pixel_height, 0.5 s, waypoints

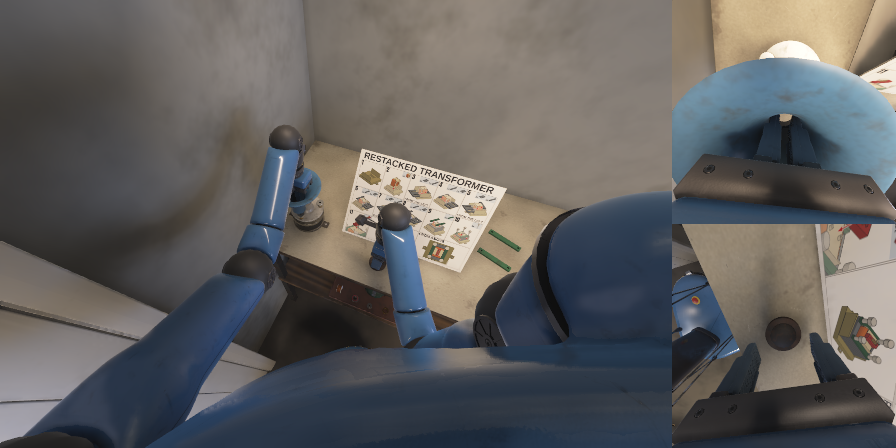R 140 734 353, -1 100 3, 44 -2 90, 67. L -121 629 495, -1 100 -1, 92 0 -40, 14. Base. Head -17 57. Camera 798, 0 84 54, 100 0 0

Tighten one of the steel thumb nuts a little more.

R378257046497500499500 L304189170500500500516 B500500500
